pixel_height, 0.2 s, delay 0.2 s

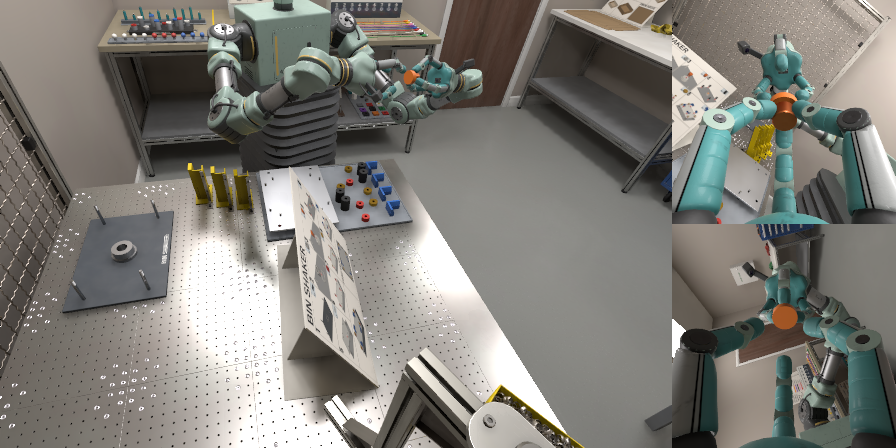R 165 367 935, 82 21 53, -50 72 48, 44, tips 0 -30 147, 26 15 147, -26 15 147. L 235 387 982, -81 -25 -53, 1 -91 42, 18, tips 0 17 146, 15 -8 145, -14 -8 145. Base. Camera 767, 4 69 72, 100 -6 0

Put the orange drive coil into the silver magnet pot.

R401076390499499500499t500500500i500500500m500500500 L415077380500500500485t500486493i482512488m517510490 B500500500
